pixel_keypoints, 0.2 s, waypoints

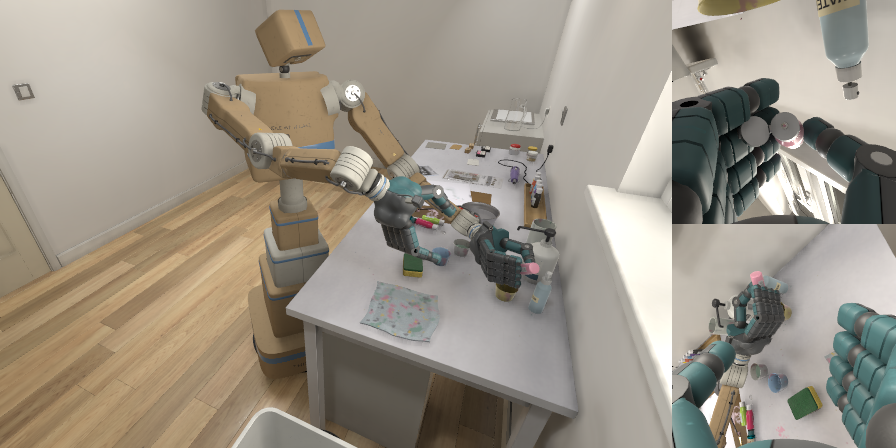R 239 16 843, 77 51 38, -52 85 -8, 99, tips 0 -64 180, 43 61 183, 14 61 183, -14 61 183, -43 61 183. L 515 124 974, 25 48 -84, 93 -36 8, 20, tips 0 31 180, 43 -15 183, 14 -15 183, -14 -15 183, -43 -15 183. Camera 750, 0 -86 -51

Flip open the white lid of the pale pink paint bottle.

R562470500t500500500i500500500m500500500r500500500l500500500 L653530500684561499676567501t500487497i500507498m500510496r500505499l500507498
